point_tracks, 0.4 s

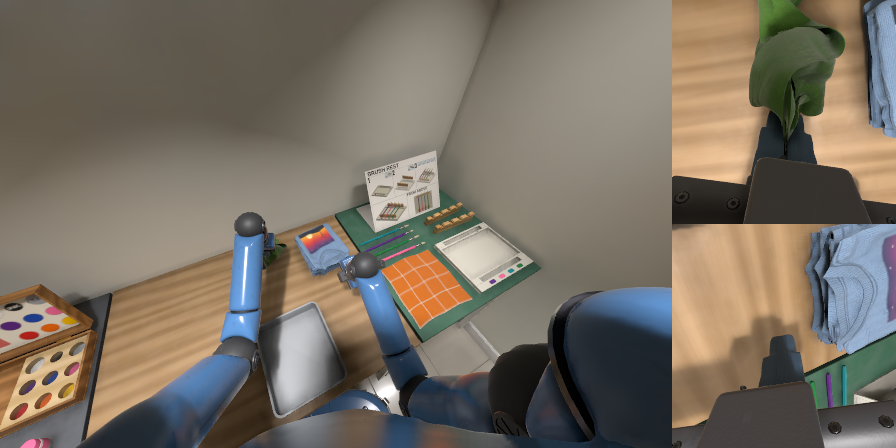R 34 187 809, -19 34 92, -42 -88 23, 0. L -256 104 807, -11 44 89, 99 -3 13, 7. Base. Camera 845, 0 -68 -74
0: (353.3, 270.0, 0.698)
1: (345.5, 277.4, 0.807)
2: (343.2, 272.2, 0.811)
10: (257.1, 239.2, 0.700)
11: (267.8, 251.7, 0.808)
12: (260.0, 252.0, 0.805)
base: (0.000, 0.000, 0.000)

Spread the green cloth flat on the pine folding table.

0: (353.3, 270.1, 0.698)
1: (345.5, 277.4, 0.807)
2: (343.2, 272.2, 0.811)
10: (247.8, 229.7, 0.657)
11: (258.3, 240.1, 0.771)
12: (252.2, 240.4, 0.767)
